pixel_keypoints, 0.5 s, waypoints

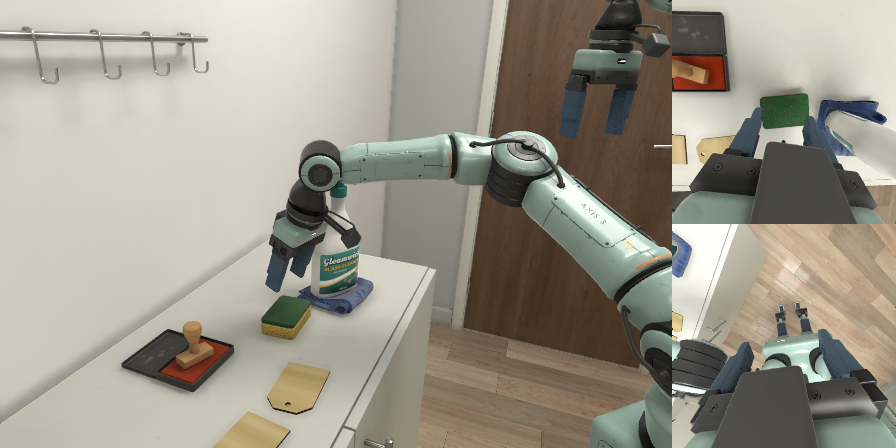R 430 -161 789, -3 93 36, 93 -11 36, 94. L -89 93 846, -29 82 49, 55 -28 79, 59. Camera 500, 2 -93 -36

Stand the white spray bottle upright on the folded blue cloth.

R770243500 L443495528449570519421593522
